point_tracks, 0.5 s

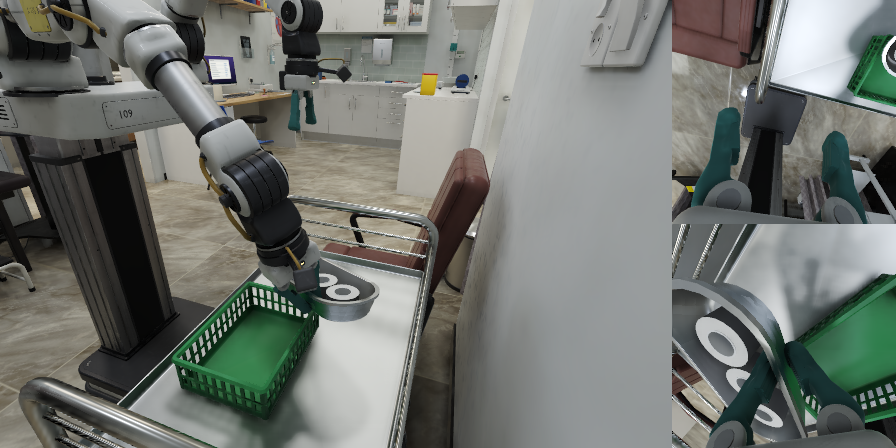R -41 112 485, 28 82 49, -73 52 -44, 2. L -70 -218 702, -3 90 44, -33 41 -85, 72. Camera 1129, 3 -90 -44
0: (277.0, 233.2, 0.426)
1: (312.9, 294.4, 0.490)
2: (301.3, 303.7, 0.480)
10: (301.1, 57.5, 0.649)
11: (292.5, 123.7, 0.662)
12: (310.5, 117.6, 0.741)

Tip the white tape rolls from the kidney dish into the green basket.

0: (251.0, 216.7, 0.381)
1: (287.3, 297.6, 0.429)
2: (280.9, 307.2, 0.412)
10: (301.0, 57.5, 0.649)
11: (292.6, 123.7, 0.663)
12: (310.5, 117.6, 0.741)
